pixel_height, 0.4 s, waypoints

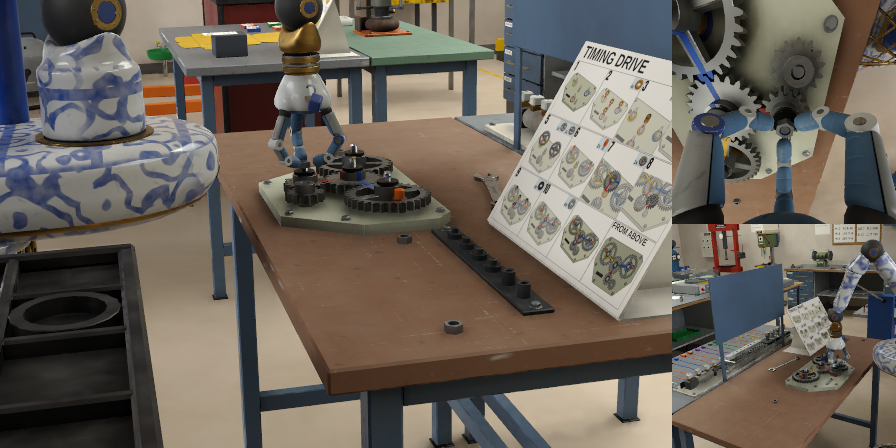R -60 385 1662, 0 100 0, -96 0 26, 27, tips 0 -21 133, 19 10 132, -19 11 133. Base. Camera 452, -1 28 96, 100 3 0

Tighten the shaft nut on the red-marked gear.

R304164067500459500486t500507500i494497500m507496500 B500500500
